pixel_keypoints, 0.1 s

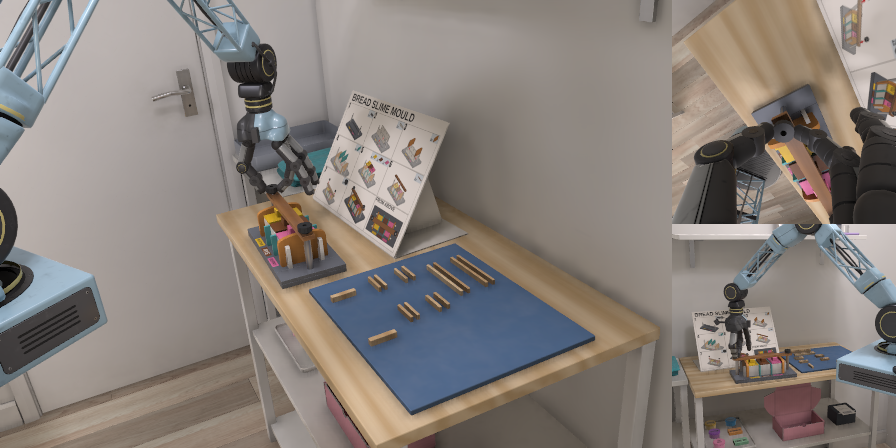R -150 -93 1453, 11 90 42, 98 -3 -19, 23, tips 0 -25 176, 30 95 176, 0 21 178, -30 95 176. Camera 633, -11 -90 -42

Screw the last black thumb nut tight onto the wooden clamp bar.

R427365500430438502440440497t500516494i500500500m500476490r500500500
